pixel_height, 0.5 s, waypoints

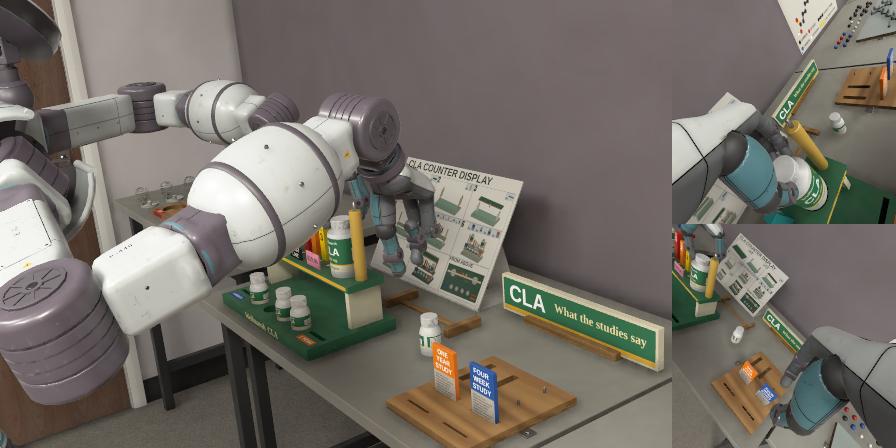R 64 412 1144, 0 100 0, 62 0 79, 15, tips 22 34 153, 23 83 155, 9 54 93. L -42 496 1656, 1 100 -1, -100 1 10, 35, tips 22 -30 153, 34 -85 154, 9 -86 154. Base. Camera 744, -3 29 96, 99 10 0

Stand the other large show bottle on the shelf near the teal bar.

R407257332t500500500i500500500m500500500 L340221242500500500486t502474492i498513497m499513496 B500500500
